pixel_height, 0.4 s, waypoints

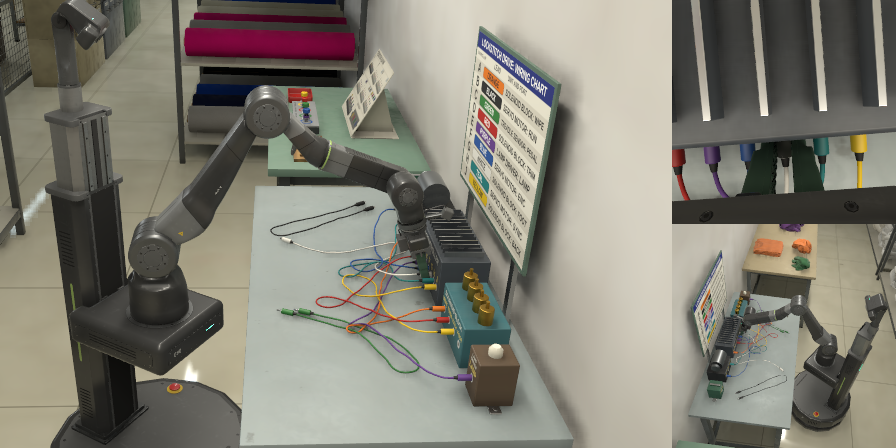R 259 868 1557, 30 95 2, 8 0 -100, 12. Base. Camera 921, 2 43 90, 100 -5 0

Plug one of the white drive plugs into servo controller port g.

R423270055500500500510 B500500500
